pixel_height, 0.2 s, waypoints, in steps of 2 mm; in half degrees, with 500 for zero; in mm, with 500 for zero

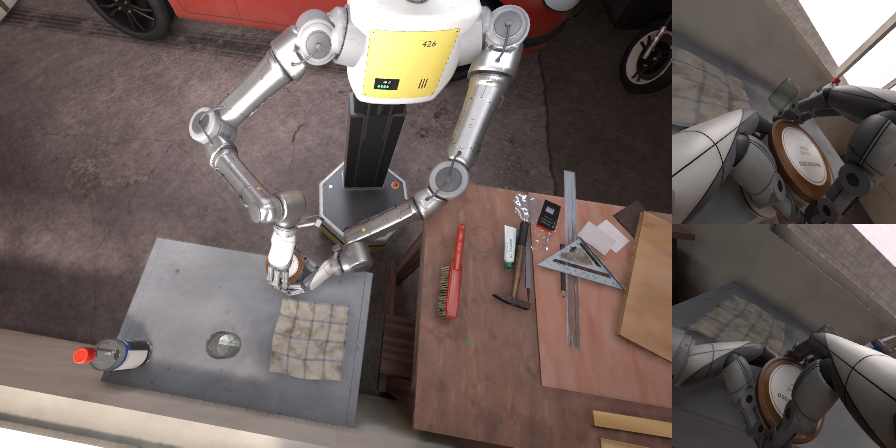R -124 955 236, 2 100 -5, -31 -4 -95, 104, tips 9 -11 132, 26 114 134, 7 113 135, -12 113 131. L -137 984 237, -88 27 39, 37 -13 92, 103, tips 9 11 133, 25 -112 135, 7 -106 136, -11 -108 132. Camera 1937, 2 93 37, 100 -2 0

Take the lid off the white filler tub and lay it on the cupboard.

R288266491499501501491t500530503i498481505m500489501r500493502 L285267476500500499485t497467504i499518504m499511500r500505501
